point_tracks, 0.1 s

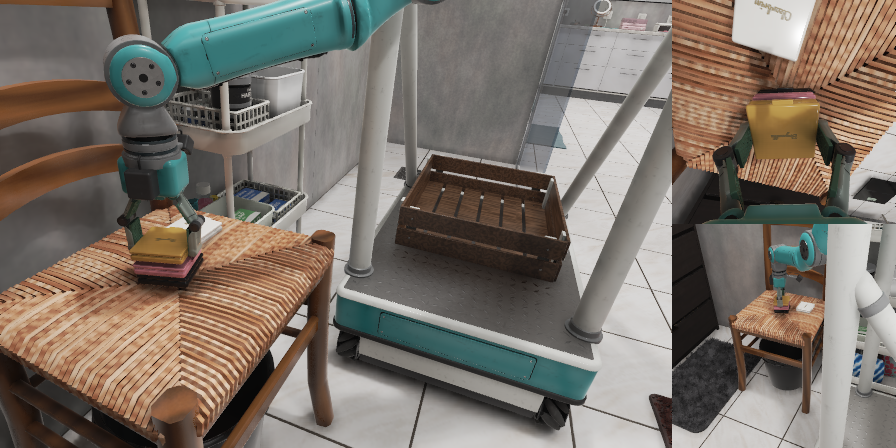R -242 29 591, -7 88 47, 100 8 -1, 71. Camera 836, 7 -88 -47
0: (152.8, 163.5, 0.535)
1: (132.5, 241.1, 0.591)
2: (196.4, 246.3, 0.591)

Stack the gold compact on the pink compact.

0: (153.7, 168.3, 0.538)
1: (124.9, 244.4, 0.594)
2: (205.8, 250.9, 0.593)
